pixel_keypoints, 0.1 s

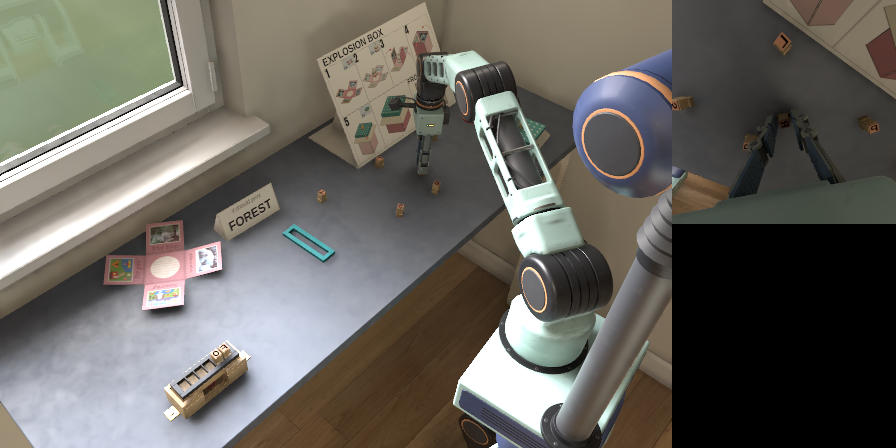R 222 -160 1664, 1 70 71, -3 -71 70, 27. Base. Camera 1108, 0 -70 -71

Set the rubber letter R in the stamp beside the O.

R589350500585410506584402494 B500500500
